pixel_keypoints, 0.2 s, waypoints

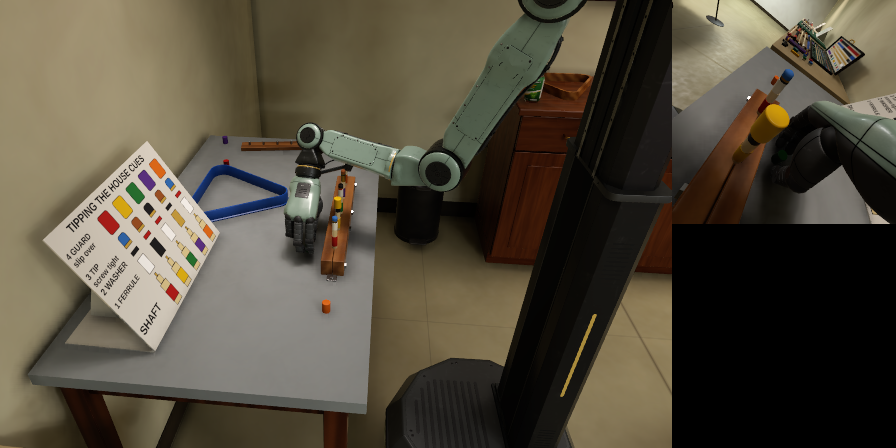R -69 45 1268, -1 83 55, -23 54 -81, 30, tips 19 31 148, 31 80 150, 8 80 150, -13 48 80. Base. Camera 767, 1 -83 -55

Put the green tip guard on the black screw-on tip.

R471466500475519498471533503t500500500i500499500m500500500r500500500 B500500500
